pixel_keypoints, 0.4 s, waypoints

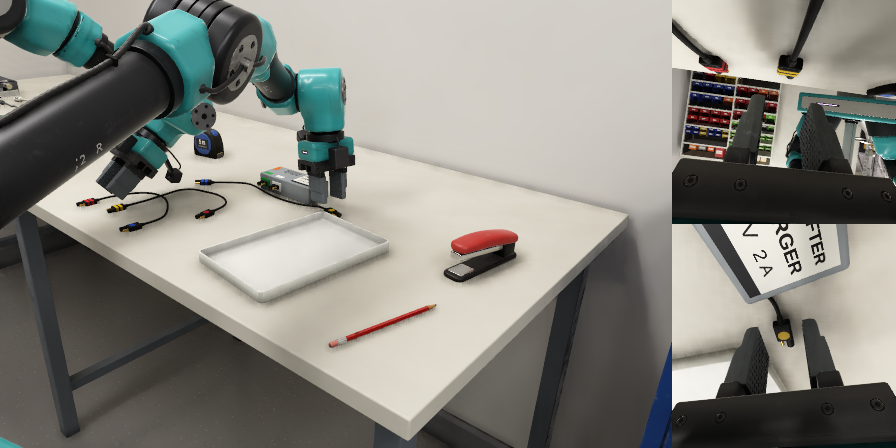R -14 -57 1074, 5 95 31, 79 -23 57, 34. L -413 -70 1052, -56 80 -23, 69 29 -66, 35. Camera 1214, 2 -92 -40

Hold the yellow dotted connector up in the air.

R486366505478464505501455505 L318376506285455506272444505
